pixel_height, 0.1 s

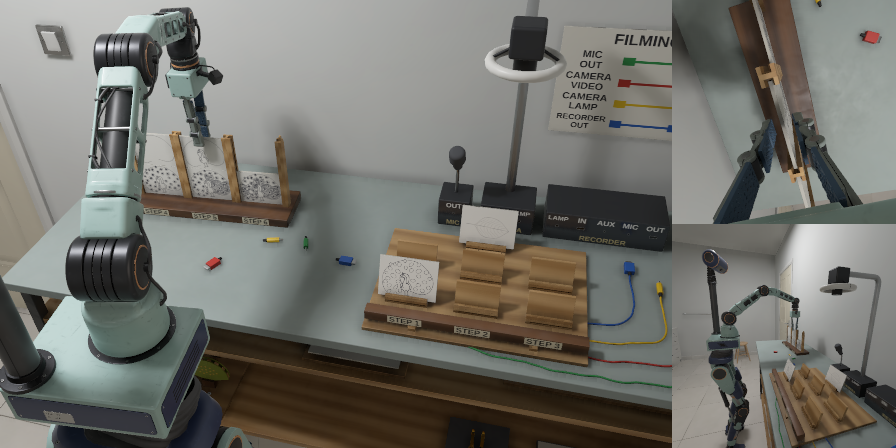R -376 805 1432, 1 100 1, -22 1 -98, 27. Base. Camera 1021, -3 61 79, 100 5 0

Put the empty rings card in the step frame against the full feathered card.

R204125246499500500503
